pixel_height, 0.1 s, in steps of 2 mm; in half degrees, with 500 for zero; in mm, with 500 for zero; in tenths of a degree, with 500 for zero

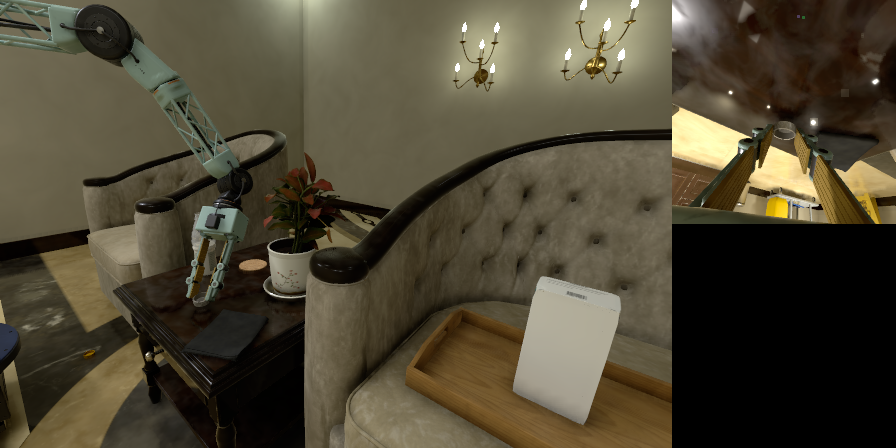R -362 427 767, -14 80 -58, 98 1 -22, 43. Base. Camera 940, 1 28 96, 100 -2 0

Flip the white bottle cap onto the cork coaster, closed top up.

R201290259522500497494 B500500500
